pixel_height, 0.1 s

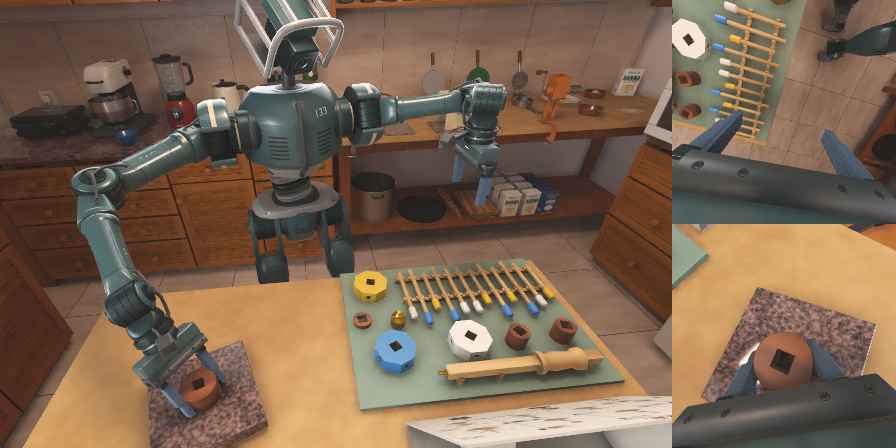R -259 609 353, 50 82 -29, -50 -1 -87, 63. L 309 412 746, 0 100 0, -15 0 99, 110. Base. Camera 655, -2 56 83, 100 3 0

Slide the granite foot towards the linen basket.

R218372049501497499490 L467187243500500500500 B500500500
